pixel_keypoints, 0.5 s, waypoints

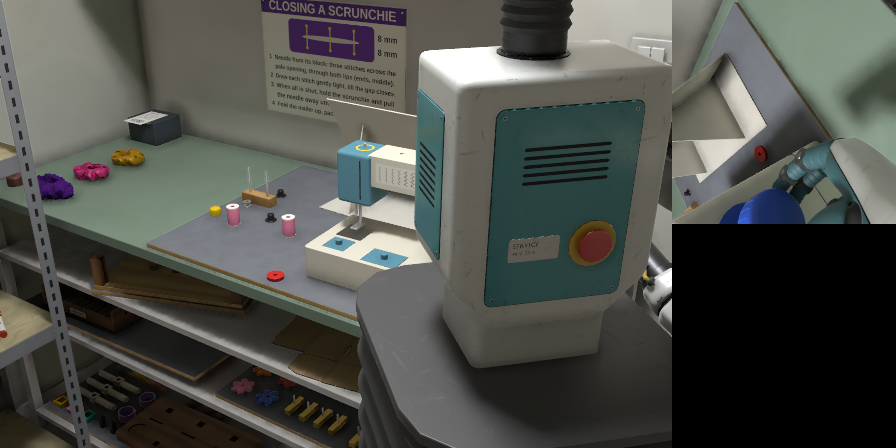R 327 -27 1387, -82 -22 53, 31 61 73, 47, tips 16 15 124, 24 77 125, 6 76 125, -11 43 56, -22 42 51. Base. Camera 1570, -2 -91 -42

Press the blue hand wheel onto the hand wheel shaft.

R728494515662458515665485508t502531492i497483497m500486496r500499500l501499501 B500500500
